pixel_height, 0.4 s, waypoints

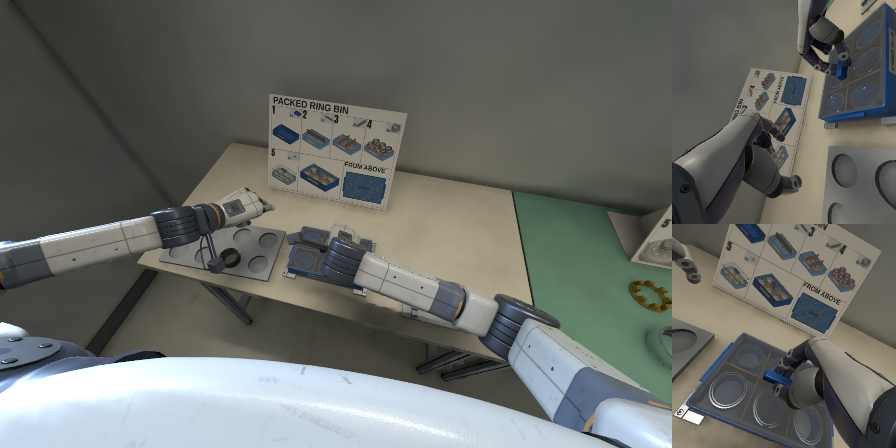R -15 606 348, -23 97 11, 28 -4 96, 10, tips 15 35 124, 23 59 126, 7 60 125, -11 43 56, -22 42 51. L -204 542 416, 2 85 53, -86 28 -42, 39, tips 15 -10 124, 15 -84 125, 7 -44 74, -10 -40 66, -21 -40 59. Base. Head 9 54. Camera 671, 0 81 58, 100 0 0

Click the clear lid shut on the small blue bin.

R330249065500500500509t500495500i500505500m500505500r500499500l501500501 L259215128500500500501t500500500i500500500m500500499r500500500l500500499 B500500500 E500500
